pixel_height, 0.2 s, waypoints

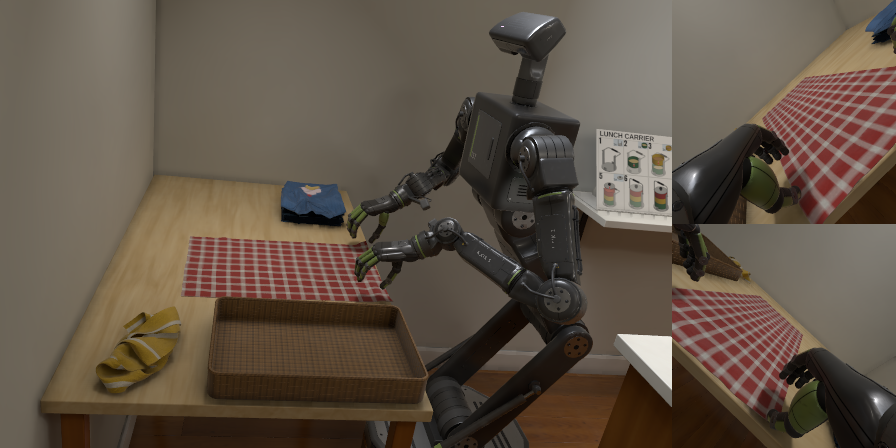R 170 678 1597, -29 95 -9, -90 -30 -31, 46, tips 15 17 124, 21 77 125, 4 77 125, -13 78 121, -28 80 109. L 180 669 1316, -31 95 2, 95 31 -9, 47, tips 15 -16 125, 21 -77 126, 4 -78 125, -12 -78 122, -28 -79 109. Base. Camera 722, 5 38 93, 99 -13 0

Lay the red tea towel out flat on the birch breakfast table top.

R363233052500500500499t499500501i500500500m500500500r500500501l500499500 L373276059500500500499t500500500i500500500m500499500r500500500l500500500
